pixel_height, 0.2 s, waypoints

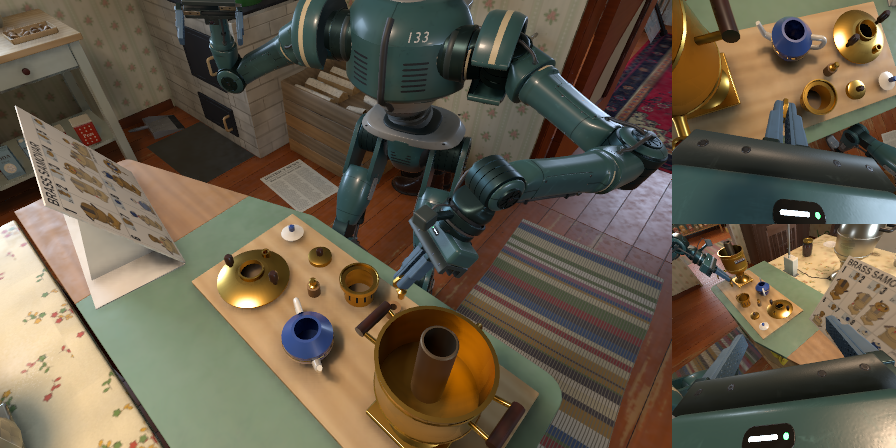R -283 309 884, 11 46 -88, -97 -13 -19, 110. L 88 527 392, -55 82 -15, -26 0 97, 5. Base. Camera 672, -3 71 70, 100 4 0

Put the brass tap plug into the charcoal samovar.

R210037362 L409277158500466500495 B500500500
